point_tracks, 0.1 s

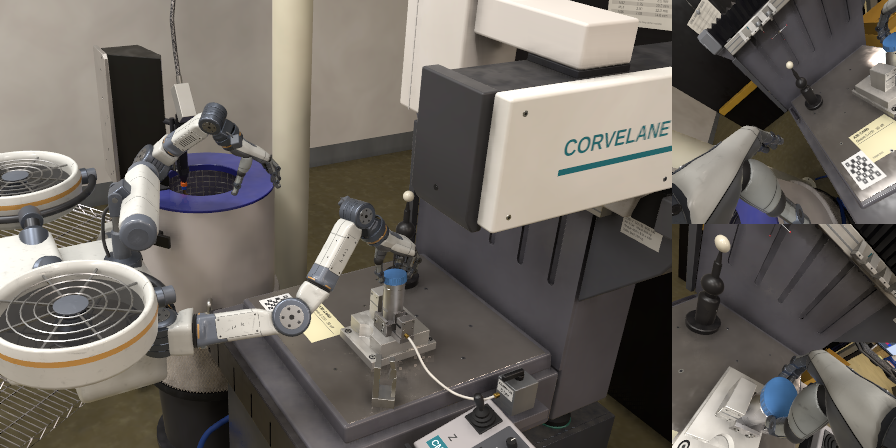R 138 118 1763, 1 87 49, 91 -21 35, 50, tips 16 13 124, 24 78 126, 7 79 125, -10 43 56, -22 42 51. L -205 -95 1942, -4 89 46, -87 19 -45, 96, tips 15 12 123, 21 -106 124, 4 -106 125, -13 -107 122, -28 -104 102. Camera 1118, 4 -89 -46
0: (395.2, 229.1, 1.705)
1: (380.5, 277.2, 1.751)
2: (407.2, 270.2, 1.776)
3: (0.016, 0.013, 0.124)
4: (0.024, 0.078, 0.126)
5: (0.007, 0.079, 0.125)
6: (-0.010, 0.043, 0.056)
7: (-0.022, 0.042, 0.051)
10: (254.7, 142.5, 1.887)
11: (234.2, 190.1, 1.916)
12: (275.7, 182.4, 1.968)
13: (0.015, 0.012, 0.123)
14: (0.021, -0.106, 0.124)
15: (0.004, -0.106, 0.125)
16: (-0.013, -0.107, 0.122)
17: (-0.028, -0.104, 0.102)

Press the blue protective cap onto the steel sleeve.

0: (396.0, 228.9, 1.704)
1: (384.0, 276.2, 1.753)
2: (405.0, 270.7, 1.772)
3: (0.016, 0.026, 0.123)
4: (0.024, 0.072, 0.125)
5: (0.006, 0.072, 0.124)
6: (-0.011, 0.042, 0.056)
7: (-0.021, 0.041, 0.052)
10: (254.9, 142.5, 1.887)
11: (234.3, 190.1, 1.916)
12: (275.8, 182.4, 1.968)
